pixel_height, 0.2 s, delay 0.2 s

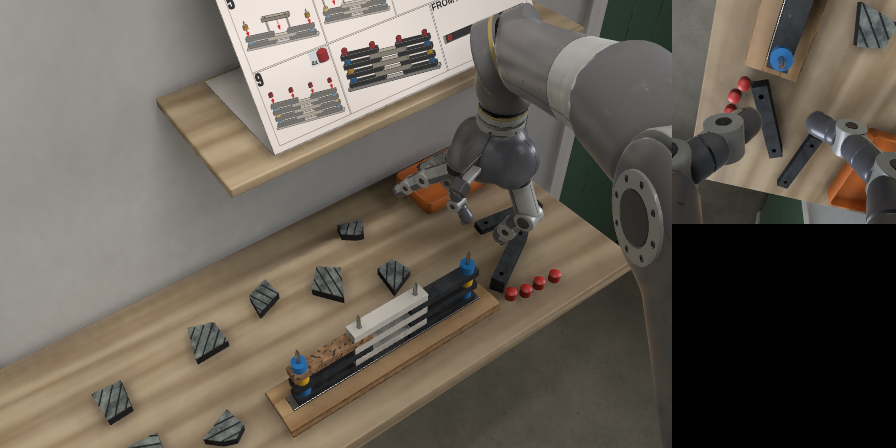R 168 694 668, -1 100 2, -76 -2 65, 34, tips 0 -30 175, 30 124 157, 0 28 178, -30 124 158. Base. Camera 847, -4 72 70, 100 6 0

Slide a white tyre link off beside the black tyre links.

R434247165499517500501t500500500i500500500m500500500r500501500 B500500500
